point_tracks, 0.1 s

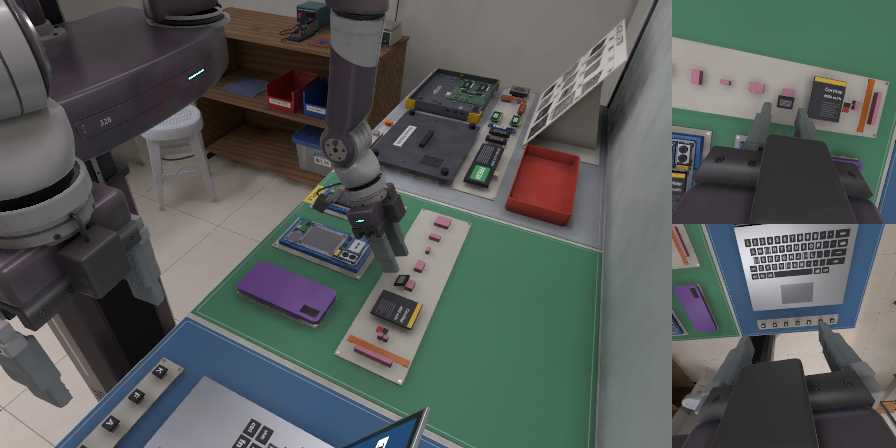R -193 91 350, -3 77 63, -37 58 -73, 94. L 101 58 735, 38 83 40, -46 55 -70, 35. Base. Camera 1362, 2 -77 -63
0: (41.7, 219.5, 0.274)
1: (148.8, 285.1, 0.391)
2: (41.7, 392.8, 0.308)
10: (369.1, 197.3, 0.687)
11: (387.4, 266.4, 0.715)
12: (399.1, 247.1, 0.754)
base: (0.000, 0.000, 0.000)

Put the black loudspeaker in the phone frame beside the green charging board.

0: (41.7, 219.6, 0.274)
1: (148.9, 285.0, 0.391)
2: (41.8, 392.8, 0.309)
10: (372.6, 204.6, 0.688)
11: (390.8, 272.9, 0.718)
12: (402.3, 253.1, 0.757)
